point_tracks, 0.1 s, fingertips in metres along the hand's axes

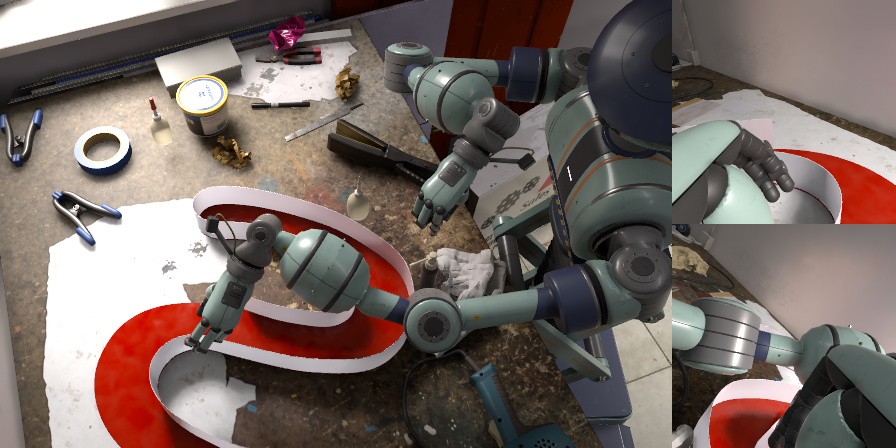R 173 9 1255, -18 67 72, -68 45 -58, 0, tips 21 44 80, 18 48 125, 6 43 75, -10 40 67. L -245 182 1253, -52 48 71, 11 -78 61, 46, tips 15 -16 124, 23 -78 125, 7 -77 125, -10 -41 66. Camera 2206, 0 -54 -84
0: (452.6, 180.2, 1.168)
1: (435.7, 225.6, 1.260)
2: (429.0, 230.7, 1.249)
3 thumb: (0.021, 0.044, 0.080)
4 index: (0.018, 0.048, 0.125)
5 middle: (0.006, 0.043, 0.075)
6 ring: (-0.010, 0.040, 0.067)
10: (224.7, 298.2, 1.169)
11: (201.3, 309.6, 1.274)
12: (192.7, 342.2, 1.233)
13 thumb: (0.015, -0.016, 0.124)
14 index: (0.023, -0.078, 0.125)
15 middle: (0.007, -0.077, 0.125)
16 ring: (-0.010, -0.041, 0.066)

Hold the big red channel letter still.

0: (453.5, 181.3, 1.170)
1: (436.6, 226.5, 1.263)
2: (429.8, 231.6, 1.251)
3 thumb: (0.021, 0.045, 0.080)
4 index: (0.017, 0.048, 0.124)
10: (225.0, 300.8, 1.178)
11: (201.3, 314.1, 1.280)
12: (193.9, 342.1, 1.245)
13 thumb: (0.015, -0.021, 0.124)
14 index: (0.023, -0.074, 0.125)
15 middle: (0.007, -0.074, 0.125)
16 ring: (-0.010, -0.041, 0.067)
